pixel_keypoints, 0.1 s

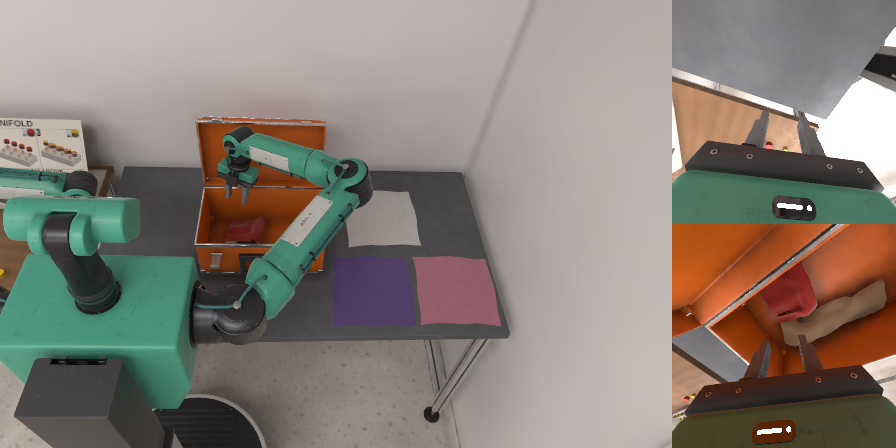R -302 -83 1510, -18 69 70, 93 35 -11, 41. L -664 55 1366, -18 68 72, 26 73 -63, 42. Base. Camera 1329, 8 -64 -77

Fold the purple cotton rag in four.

R396411500386451500402463496 L267476512272533510272509508 B500500500
